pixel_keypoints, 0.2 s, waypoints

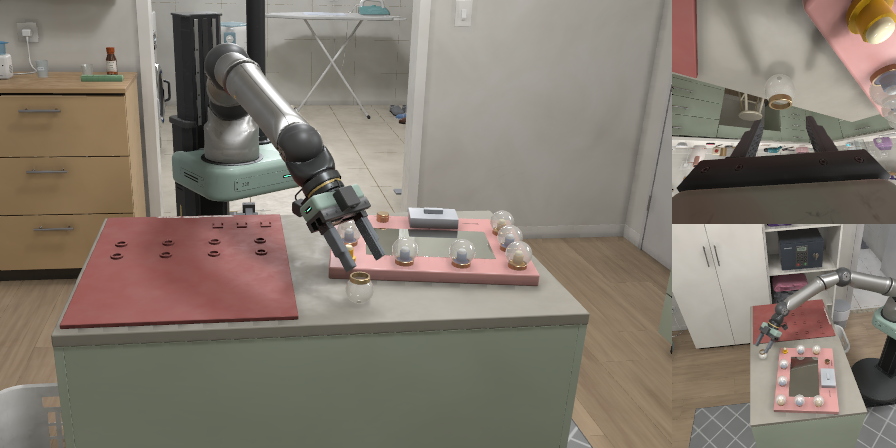R 45 55 1215, 48 85 -21, 70 -23 68, 62. Base. Camera 563, 3 -94 -35

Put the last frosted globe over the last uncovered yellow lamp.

R490465502507565502540545501 B500500500
